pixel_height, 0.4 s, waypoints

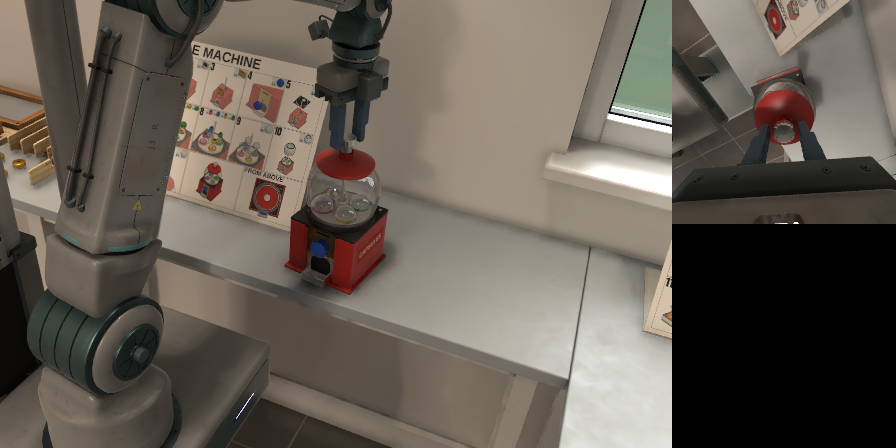R 52 471 944, 0 100 0, 71 0 70, 37. Base. Camera 718, 4 56 83, 100 -7 0

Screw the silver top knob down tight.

R347136247500394500500 B500500500
